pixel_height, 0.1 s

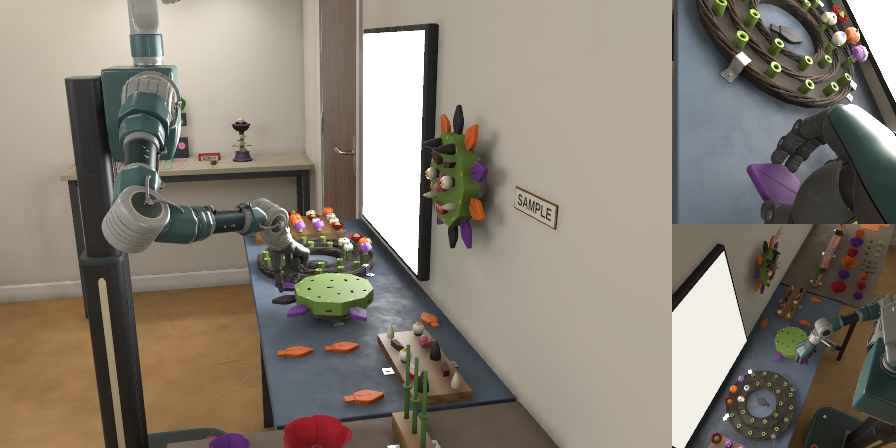R -127 567 1425, -1 100 -1, 41 1 91, 32, tips 14 22 124, 23 69 125, 6 69 125, -10 43 56, -22 42 51. Base. Camera 626, 0 28 96, 100 1 0

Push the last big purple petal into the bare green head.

R285282059500500500485t502513497i499494498m500493498r500500500l501499501 B500500500
